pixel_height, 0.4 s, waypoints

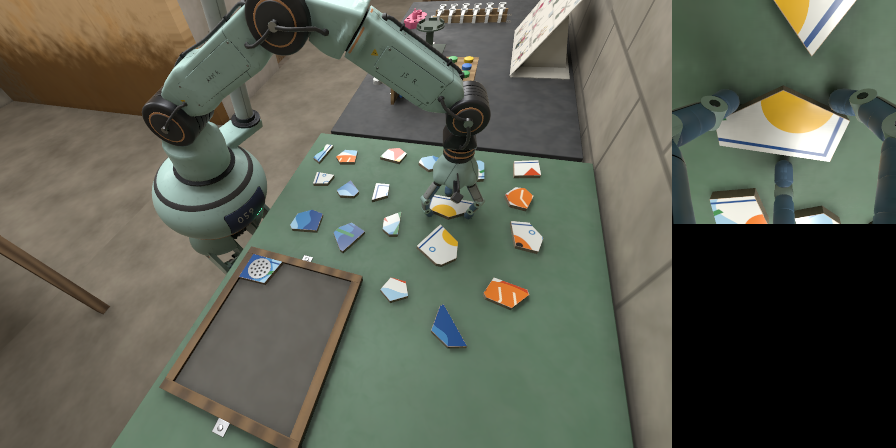R 192 581 520, 1 100 0, -74 0 67, 82, tips 0 -49 147, 42 24 146, -42 24 146. Base. Camera 596, -11 76 64, 99 14 0

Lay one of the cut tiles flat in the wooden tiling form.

R448204014500501500490t500505500i496498500m505498500 B500500500
